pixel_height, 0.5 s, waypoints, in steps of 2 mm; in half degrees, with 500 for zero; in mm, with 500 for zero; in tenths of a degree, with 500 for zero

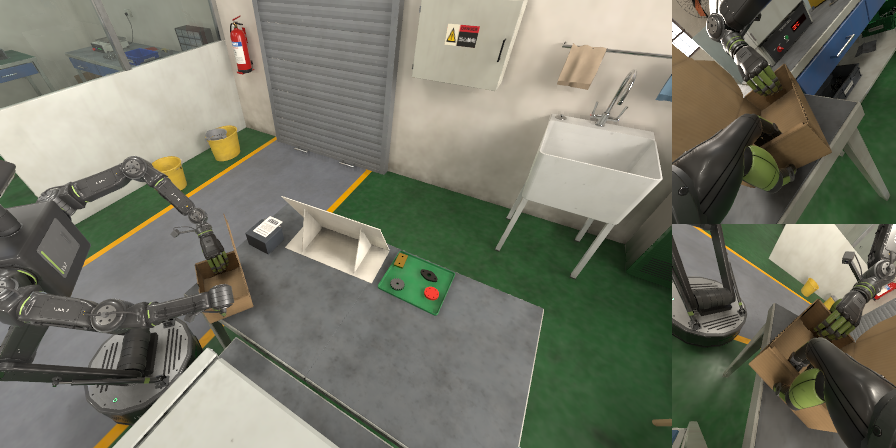R -440 988 597, 3 100 -1, -63 3 78, 3, tips 16 38 124, 19 57 125, 5 54 124, -12 51 121, -28 54 110. L -527 999 808, 9 98 -16, -50 19 84, 24, tips 15 -29 123, 21 -67 125, 4 -69 125, -12 -72 121, -28 -70 109. Base. Camera 1825, -2 69 73, 100 3 0

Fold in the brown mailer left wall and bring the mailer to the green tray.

R222313412499501501497t503531484i501483493m499490496r500497498l500500500 L215267411506500504483t502478493i499514497m500509498r500503500l501504500 B500500500
